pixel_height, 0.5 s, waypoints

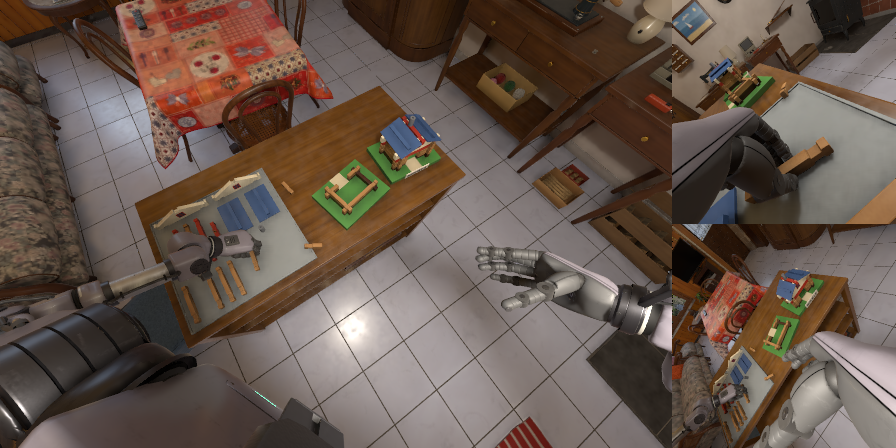R 270 410 65, -94 33 -3, 18 59 79, 96, tips 15 -12 123, 26 105 124, 5 106 125, -16 106 122, -40 102 103. L -290 813 208, 7 100 3, -91 7 -40, 12, tips 15 -32 125, 21 -58 126, 5 -58 126, -11 -40 66, -27 -37 59. Base. Head 30 69. Camera 838, 0 93 36, 100 0 0

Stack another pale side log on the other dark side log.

R495276427t500500500r500500500 L251248055500499501488t504469487i499515494m500512492r500500495l500500496 B500500500
